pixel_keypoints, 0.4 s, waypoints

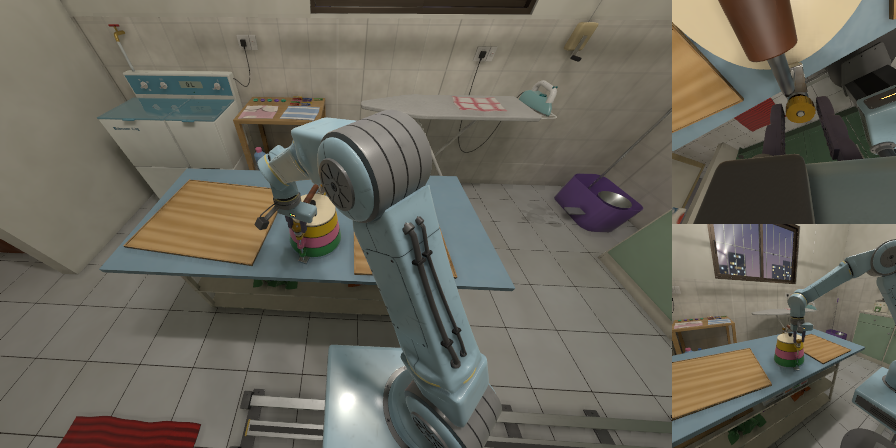R -129 1 660, 0 68 74, 92 29 -27, 33. Base. Camera 674, 0 -67 -74

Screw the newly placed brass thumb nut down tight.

R448457484446509463464500509 B500500500
